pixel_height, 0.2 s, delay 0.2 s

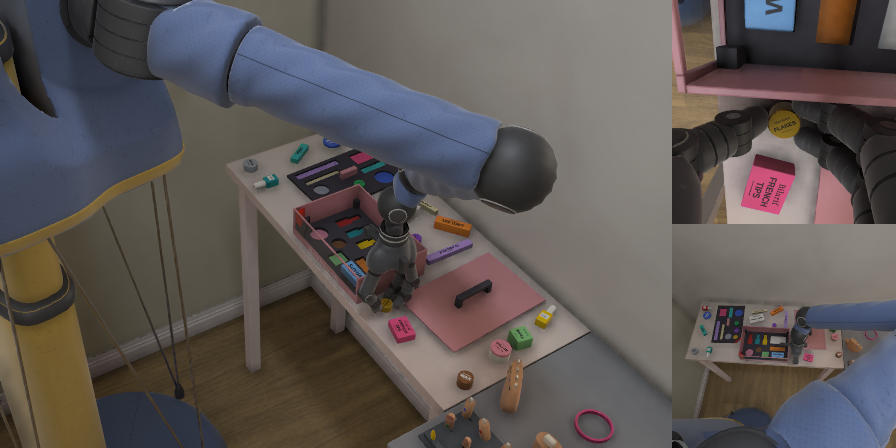R 163 1300 1259, 0 100 -1, 84 1 55, 19, tips 0 -24 177, 15 16 179, -15 20 178. Camera 1325, 3 65 76, 100 -4 0

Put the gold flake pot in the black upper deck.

R385296035500500500483t500509497i500496498m500493498
